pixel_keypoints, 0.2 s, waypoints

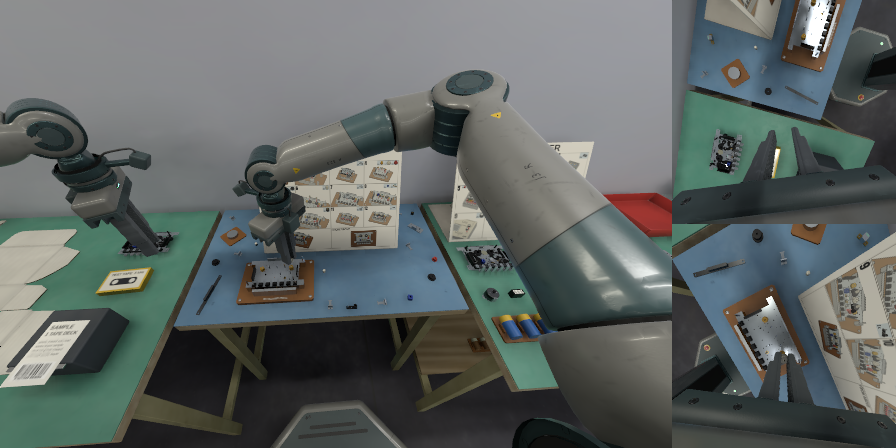R -124 86 592, 1 72 69, 51 -60 62, 11. L -421 46 508, 0 72 70, 46 62 -63, 29. Base. Camera 560, 0 -71 -70

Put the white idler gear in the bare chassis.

R429507520436557525441549513 L279467500314540500316518500 B499499500
